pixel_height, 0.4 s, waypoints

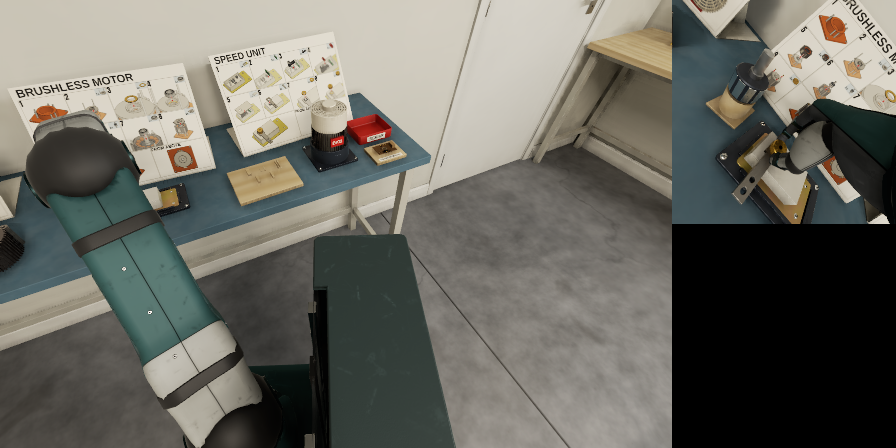R -556 578 623, -1 100 1, -61 -2 79, 9, tips 13 30 125, 17 64 126, 7 45 69. Base. Head -92 48. Camera 641, 0 74 67, 100 0 0

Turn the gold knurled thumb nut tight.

R122194063500500500507t499495500i501505500m500500500 B500500500 E501500
